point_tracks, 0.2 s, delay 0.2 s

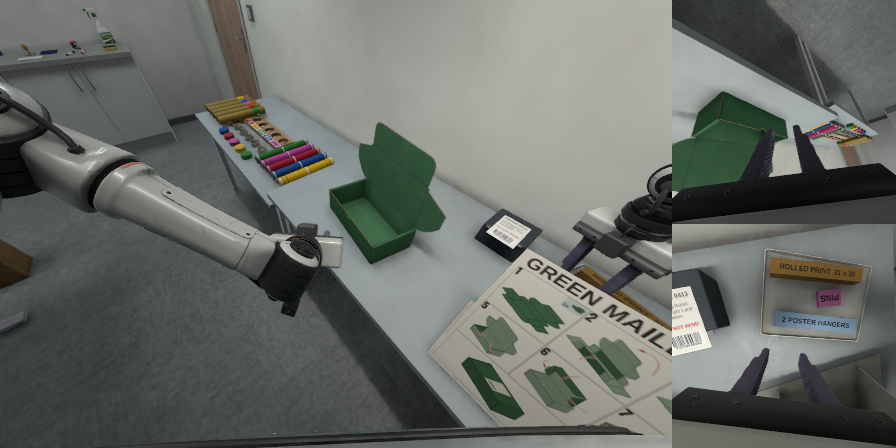R 526 132 488, 8 75 66, 28 62 -73, 54. L -45 28 542, 6 -12 99, -100 -7 5, 34. Base. Camera 570, 0 -68 -74
0: (618.2, 246.5, 0.409)
1: (559.0, 270.5, 0.515)
2: (595.5, 298.6, 0.461)
10: (307.6, 245.6, 0.423)
11: (305.4, 233.7, 0.544)
12: (327.6, 235.3, 0.541)
base: (0.000, 0.000, 0.000)

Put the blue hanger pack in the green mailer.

0: (637.4, 265.4, 0.407)
1: (587.7, 283.3, 0.513)
2: (602.7, 314.2, 0.464)
10: (307.7, 245.6, 0.423)
11: (305.4, 233.7, 0.544)
12: (327.7, 235.3, 0.541)
